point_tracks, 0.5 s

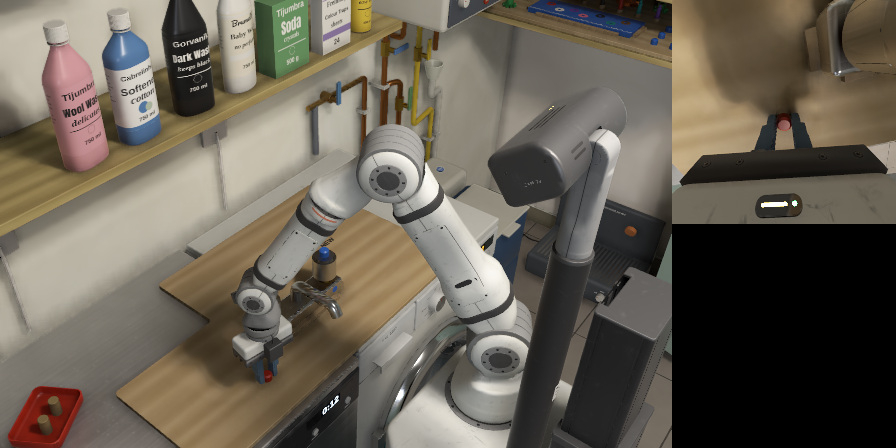R -139 298 1458, 1 79 61, 76 -40 51, 21. Base. Camera 1147, 0 -80 -61
0: (261.1, 329.7, 1.386)
1: (256.9, 377.2, 1.448)
2: (273.4, 367.0, 1.469)
base: (0.000, 0.000, 0.000)

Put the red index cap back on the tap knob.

0: (259.6, 305.5, 1.359)
1: (259.8, 352.4, 1.426)
2: (268.1, 347.4, 1.437)
